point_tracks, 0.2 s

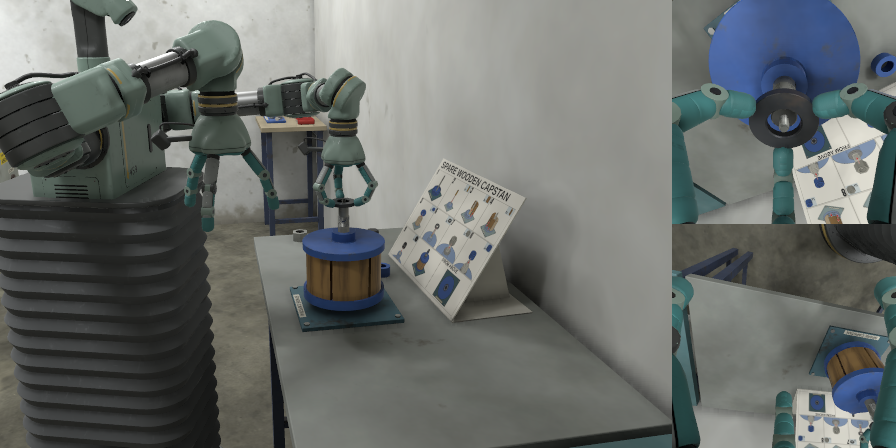R -178 -27 989, 0 95 30, 12 -30 95, 142, tips 0 -82 147, 71 41 147, -71 41 147. L 15 -43 1329, 0 95 30, -17 -30 94, 48, tips 0 32 134, 28 -16 134, -27 -17 133. Base. Camera 599, 0 -95 -30
0: (218.8, 131.3, 0.953)
1: (207.1, 221.5, 0.913)
2: (237.0, 193.2, 1.066)
3: (0.000, -0.082, 0.147)
4: (0.071, 0.041, 0.147)
5: (-0.071, 0.041, 0.147)
10: (342.3, 147.6, 1.293)
11: (339.3, 198.8, 1.361)
12: (345.2, 207.3, 1.297)
13: (0.000, 0.032, 0.134)
14: (0.028, -0.016, 0.134)
15: (-0.027, -0.017, 0.133)
base: (0.000, 0.000, 0.000)

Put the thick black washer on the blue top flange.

0: (218.9, 131.3, 0.953)
1: (207.2, 221.4, 0.913)
2: (237.1, 193.3, 1.066)
10: (342.5, 149.6, 1.295)
11: (340.2, 201.6, 1.356)
12: (344.8, 208.3, 1.306)
13: (0.000, 0.028, 0.133)
14: (0.022, -0.012, 0.131)
15: (-0.021, -0.013, 0.131)
